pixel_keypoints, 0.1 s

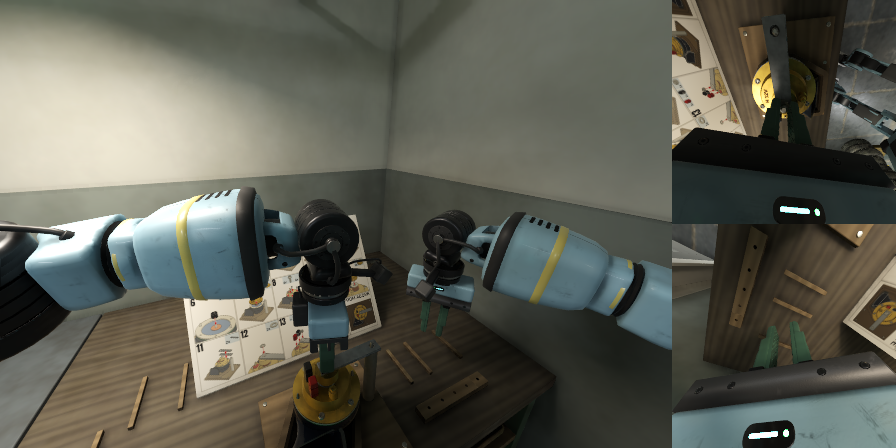R 197 210 490, 0 94 35, -89 -16 43, 18. L -15 205 367, 0 94 34, 11 34 -93, 12. Base. Camera 466, 0 -94 -34

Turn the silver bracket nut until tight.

R603575499 L489598501486704518492689483 B500500500
